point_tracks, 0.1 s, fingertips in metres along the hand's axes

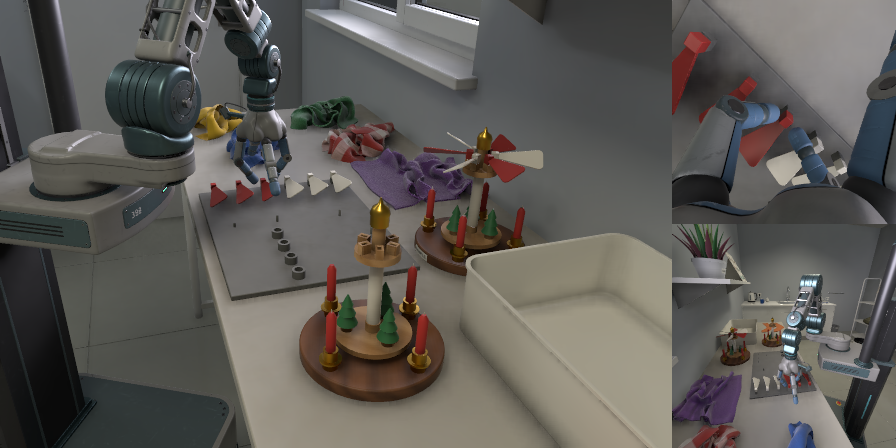R -168 -111 1344, -3 89 45, 95 -12 30, 22, tips 0 -20 158, 125 0 138, 0 21 157, -124 0 138. Base. Camera 563, 3 -89 -45
0: (260.5, 124.6, 1.289)
1: (253.1, 175.9, 1.337)
2: (270.9, 174.1, 1.350)
3 thumb: (0.000, -0.020, 0.158)
4 index: (0.125, 0.000, 0.138)
5 middle: (0.000, 0.021, 0.157)
6 ring: (-0.124, 0.000, 0.138)
base: (0.000, 0.000, 0.000)

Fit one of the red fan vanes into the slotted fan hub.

0: (260.4, 125.8, 1.290)
1: (253.1, 177.0, 1.338)
2: (271.0, 175.2, 1.351)
